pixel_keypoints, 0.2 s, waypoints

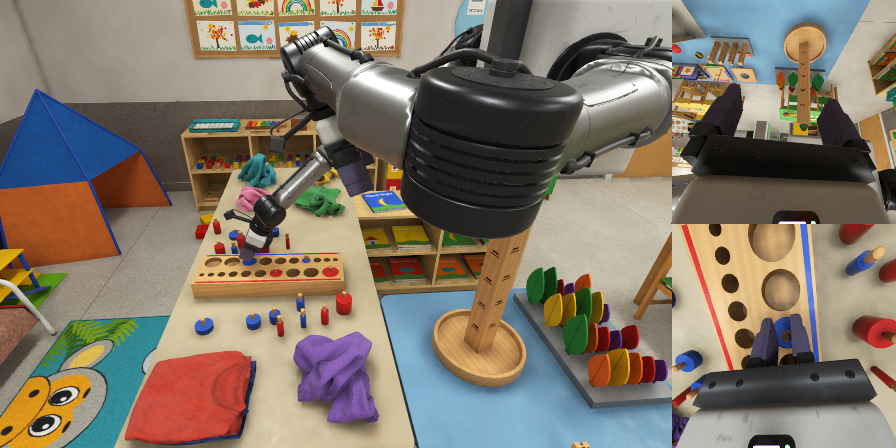R -279 93 1146, -50 75 43, -3 -51 86, 19. L 39 -83 582, 40 80 44, 10 -51 85, 94. Base. Camera 754, 0 -86 -51

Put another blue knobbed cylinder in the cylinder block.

R428488502412538501416525508 L493313501 B500500500
